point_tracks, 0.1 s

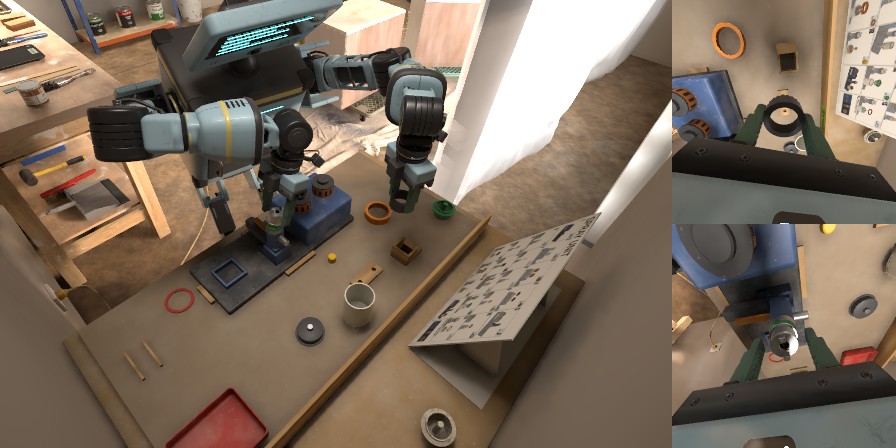R -140 -25 896, -24 80 55, 74 52 -43, 57. L 146 -56 851, -4 68 73, 45 67 -59, 50. Base. Camera 835, 5 -67 -74
0: (284.0, 167.3, 0.830)
1: (264.5, 204.2, 0.913)
2: (286.5, 220.9, 0.879)
10: (410.6, 154.0, 0.762)
11: (409.7, 208.0, 0.830)
12: (392.1, 188.0, 0.871)
base: (0.000, 0.000, 0.000)

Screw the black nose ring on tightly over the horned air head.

0: (284.0, 167.3, 0.830)
1: (268.0, 206.9, 0.907)
2: (282.9, 218.2, 0.885)
10: (410.5, 154.0, 0.762)
11: (409.1, 207.5, 0.831)
12: (392.5, 188.5, 0.870)
